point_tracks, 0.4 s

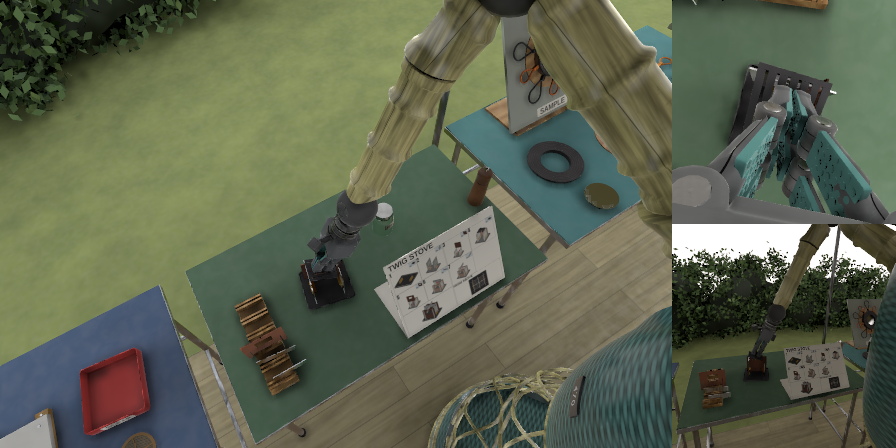R -32 101 1005, -33 59 73, -28 -80 52, 1. Base. Camera 1042, -7 -53 -85
0: (338.3, 236.0, 0.917)
1: (323.2, 266.9, 0.999)
2: (320.9, 259.6, 1.010)
base: (0.000, 0.000, 0.000)

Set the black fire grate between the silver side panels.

0: (338.4, 237.3, 0.921)
1: (323.3, 267.8, 1.004)
2: (321.2, 261.0, 1.015)
